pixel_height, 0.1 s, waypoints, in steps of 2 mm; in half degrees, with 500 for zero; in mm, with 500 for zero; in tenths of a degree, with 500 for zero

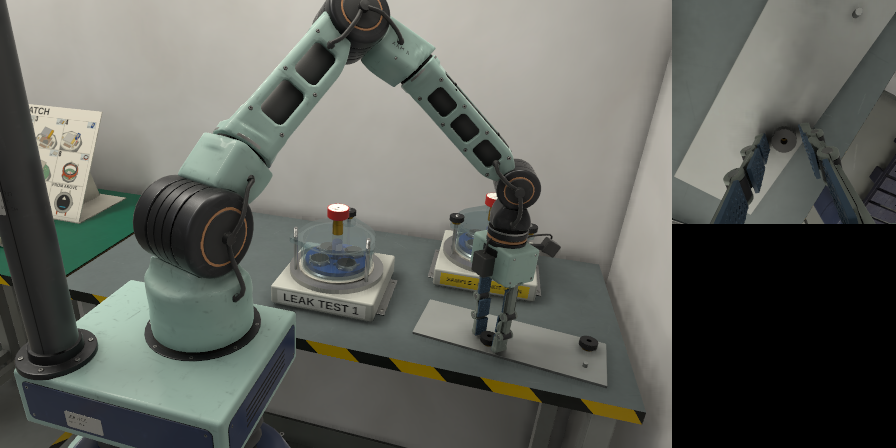R 290 555 770, 0 100 0, 39 0 -92, 43. Base. Camera 1437, 1 41 91, 100 -3 0

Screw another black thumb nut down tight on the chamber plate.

R489330441500500500475 B500500500
